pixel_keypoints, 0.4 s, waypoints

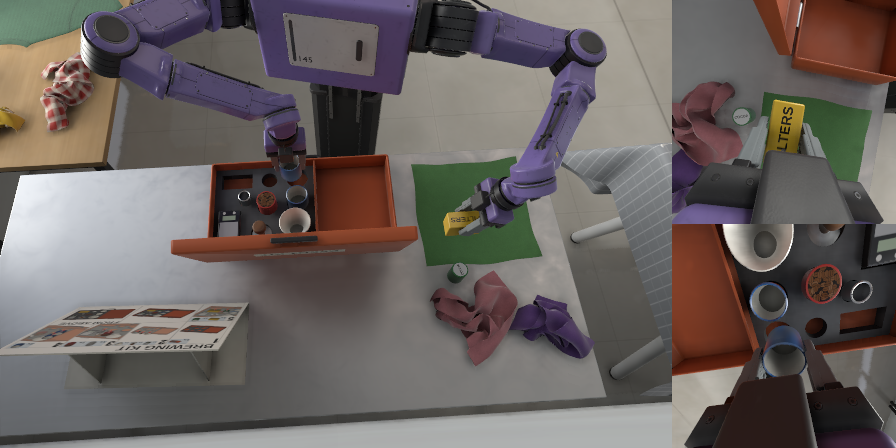R -118 -154 1155, 1 40 92, -100 8 -2, 54. L 298 -7 1044, -40 39 83, -6 -91 41, 44. Base. Camera 1111, -1 -40 -92

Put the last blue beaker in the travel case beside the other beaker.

R454375526472412523446415524 L663460500624478498629511501 B500500500
